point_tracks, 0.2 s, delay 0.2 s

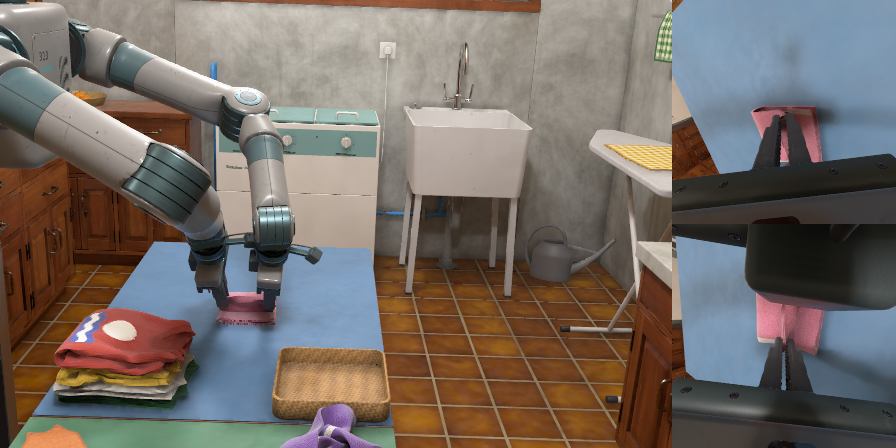R -243 161 1659, 3 63 78, -5 78 -63, 6. L -142 165 1660, -10 62 78, -5 77 -63, 10. Base. Camera 1476, 3 -95 -30
0: (213.2, 265.4, 1.566)
1: (222.7, 293.0, 1.668)
2: (220.9, 303.2, 1.651)
10: (270.5, 267.2, 1.567)
11: (268.0, 305.5, 1.650)
12: (269.5, 293.8, 1.669)
base: (0.000, 0.000, 0.000)

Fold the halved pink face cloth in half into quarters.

0: (211.8, 268.8, 1.557)
1: (221.5, 294.1, 1.661)
2: (219.9, 304.2, 1.647)
10: (270.1, 270.5, 1.556)
11: (268.0, 306.0, 1.644)
12: (269.2, 295.8, 1.660)
